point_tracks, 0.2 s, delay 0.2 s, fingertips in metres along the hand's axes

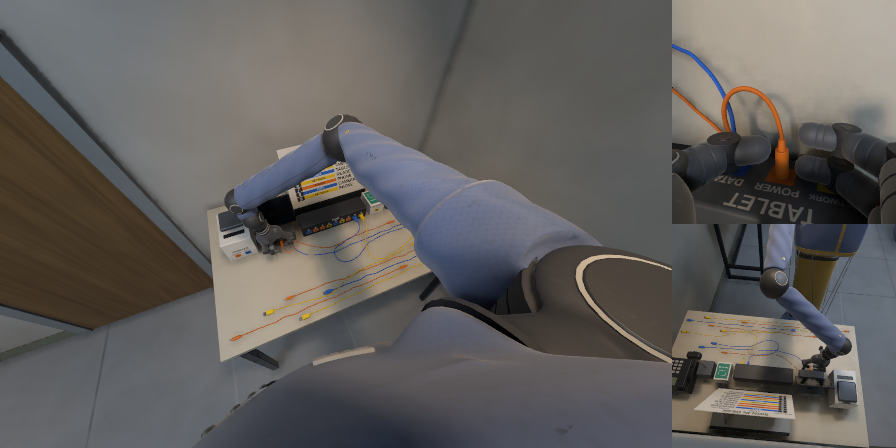R -254 109 1065, 22 48 85, -92 40 1, 21, tips 0 -23 159, 15 21 160, -15 21 160. Base. Camera 938, 0 -61 -79
0: (269.8, 234.9, 0.964)
1: (285.6, 244.2, 1.065)
2: (277.7, 247.6, 1.066)
3 thumb: (0.000, -0.023, 0.159)
4 index: (0.015, 0.021, 0.160)
5 middle: (-0.015, 0.021, 0.160)
base: (0.000, 0.000, 0.000)

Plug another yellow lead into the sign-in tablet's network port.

0: (269.9, 235.1, 0.964)
1: (285.8, 244.4, 1.065)
2: (277.8, 247.9, 1.066)
3 thumb: (0.000, -0.023, 0.158)
4 index: (0.015, 0.022, 0.160)
5 middle: (-0.015, 0.022, 0.160)
